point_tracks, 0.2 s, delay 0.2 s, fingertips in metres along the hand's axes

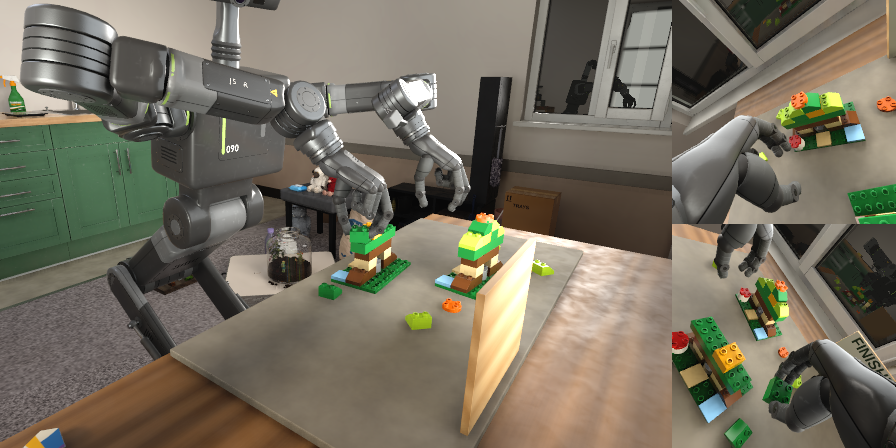R 42 7 747, -1 95 30, 99 4 -11, 25, tips 15 25 124, 23 65 126, 5 66 125, -10 43 56, -22 42 51. L 209 -44 893, -1 95 31, -95 -11 31, 41, tips 15 -19 124, 24 -75 125, 7 -75 125, -10 -40 65, -22 -40 59. Base. Camera 1117, 1 -95 -31
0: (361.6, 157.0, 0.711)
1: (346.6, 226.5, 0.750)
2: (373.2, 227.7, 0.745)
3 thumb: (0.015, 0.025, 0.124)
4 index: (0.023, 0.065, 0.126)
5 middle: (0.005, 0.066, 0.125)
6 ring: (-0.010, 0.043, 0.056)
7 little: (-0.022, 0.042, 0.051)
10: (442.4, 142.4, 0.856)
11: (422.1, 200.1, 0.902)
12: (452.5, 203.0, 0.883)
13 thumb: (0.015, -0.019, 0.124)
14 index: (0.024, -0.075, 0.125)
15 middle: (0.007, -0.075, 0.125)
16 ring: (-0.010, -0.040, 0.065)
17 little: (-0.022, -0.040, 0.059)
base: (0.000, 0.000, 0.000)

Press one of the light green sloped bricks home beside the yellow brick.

0: (376.9, 135.9, 0.782)
1: (367.0, 199.9, 0.824)
2: (382.5, 201.7, 0.813)
3 thumb: (0.019, 0.059, 0.111)
4 index: (0.021, 0.045, 0.119)
5 middle: (0.005, 0.051, 0.118)
6 ring: (-0.010, 0.042, 0.056)
7 little: (-0.021, 0.041, 0.052)
10: (475.6, 151.4, 0.911)
11: (455.1, 206.1, 0.953)
12: (484.0, 207.6, 0.944)
14 index: (0.024, -0.074, 0.126)
16 ring: (-0.010, -0.040, 0.066)
17 little: (-0.021, -0.039, 0.060)
